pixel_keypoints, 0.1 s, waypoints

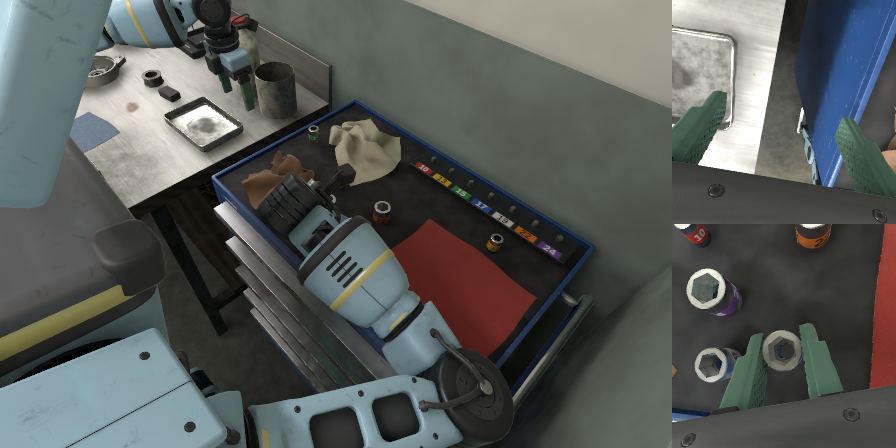R -1 9 717, 28 16 95, 85 42 -32, 26. L -232 -304 909, 3 60 80, 66 59 -47, 88. Base. Camera 761, 1 -63 -78

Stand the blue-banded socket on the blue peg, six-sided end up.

R509460481522479478531486489 L389234499 B500501500
